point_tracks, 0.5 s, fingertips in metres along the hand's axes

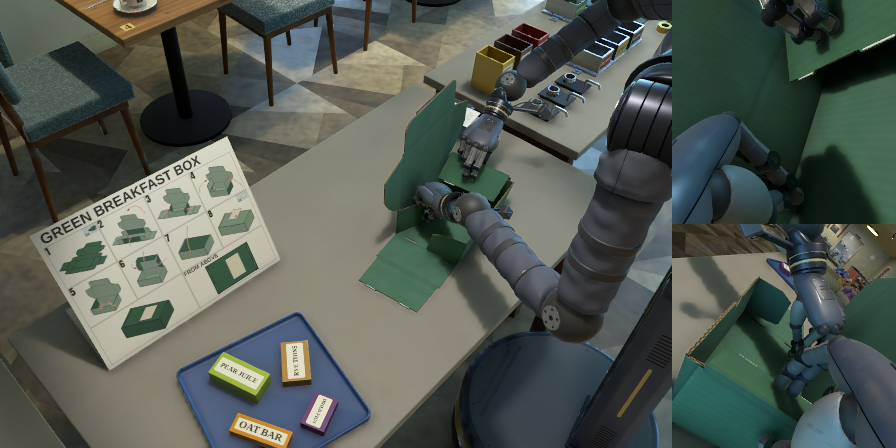R 336 -123 1508, -18 84 52, -55 35 -76, 42, tips 15 19 124, 23 76 125, 6 77 125, -10 40 63, -21 39 57. L 210 -20 1458, -31 50 81, 13 87 -48, 0, tips 10 -44 122, 20 -37 120, 6 -55 127, -10 -44 56, -22 -42 51. Base. Camera 1071, 0 -69 -72
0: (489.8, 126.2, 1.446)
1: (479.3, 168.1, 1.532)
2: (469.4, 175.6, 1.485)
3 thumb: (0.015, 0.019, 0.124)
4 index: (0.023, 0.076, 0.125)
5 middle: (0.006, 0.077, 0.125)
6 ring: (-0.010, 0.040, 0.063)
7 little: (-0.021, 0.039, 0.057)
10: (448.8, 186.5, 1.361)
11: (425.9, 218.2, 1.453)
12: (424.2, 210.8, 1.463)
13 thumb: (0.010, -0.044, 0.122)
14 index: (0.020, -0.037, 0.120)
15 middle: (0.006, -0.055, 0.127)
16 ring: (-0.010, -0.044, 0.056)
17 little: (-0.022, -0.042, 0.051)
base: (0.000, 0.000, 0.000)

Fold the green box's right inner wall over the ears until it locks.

0: (490.8, 130.2, 1.452)
1: (477.6, 171.3, 1.535)
2: (471.3, 176.7, 1.506)
3 thumb: (0.015, 0.025, 0.123)
4 index: (0.023, 0.071, 0.125)
5 middle: (0.006, 0.070, 0.125)
6 ring: (-0.010, 0.041, 0.061)
7 little: (-0.021, 0.040, 0.055)
10: (448.4, 188.1, 1.365)
11: (426.3, 219.9, 1.457)
12: (424.6, 212.5, 1.467)
13 thumb: (0.021, -0.067, 0.111)
14 index: (0.019, -0.034, 0.118)
15 middle: (0.004, -0.035, 0.115)
16 ring: (-0.010, -0.043, 0.056)
17 little: (-0.021, -0.041, 0.051)
